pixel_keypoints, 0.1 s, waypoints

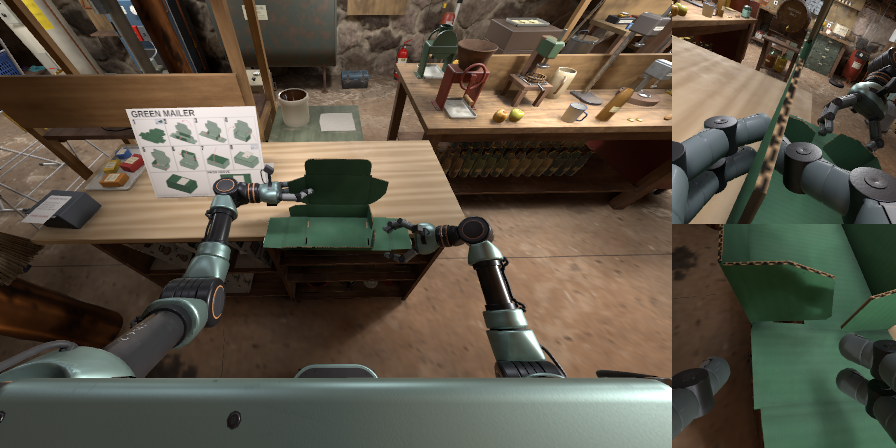R 165 56 698, -77 14 63, 10 -94 33, 64, tips 0 -42 145, 12 40 146, -12 40 146. L -79 -98 687, 99 -4 17, 16 56 -81, 0, tips 0 -5 139, 12 -15 144, -12 -23 145. Base. Head 0 53. Camera 1485, 0 -60 -80

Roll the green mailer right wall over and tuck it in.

R602571459560576498564539465t500499500i500500500m500500500 L434458516475459517474455517t500483488i500517493m500521492 B500500500
